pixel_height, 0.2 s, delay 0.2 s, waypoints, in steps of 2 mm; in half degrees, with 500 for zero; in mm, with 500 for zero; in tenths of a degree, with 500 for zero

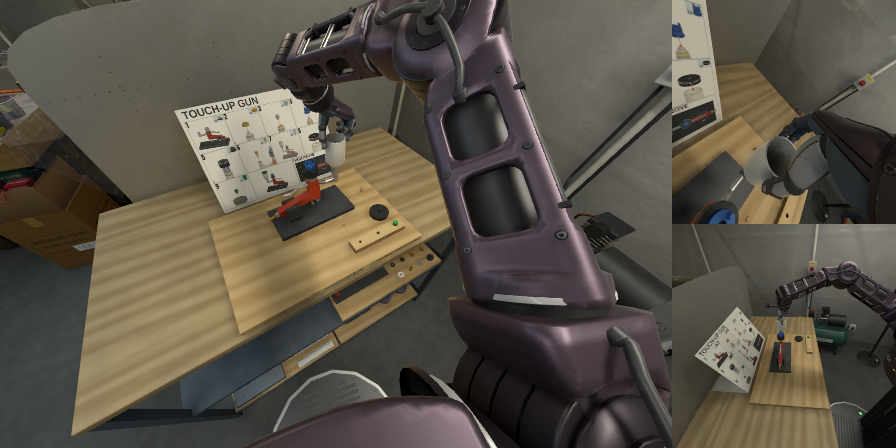R -2 295 516, 0 100 -1, 78 1 63, 54, tips 11 5 104, 21 72 106, 5 72 105, -8 34 50, -18 33 45. Base. Camera 1380, 0 77 64, 100 0 0

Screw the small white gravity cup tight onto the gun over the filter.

R334139542500437500501t500500500i500500500m500500500r500500504l500500500 B500500500
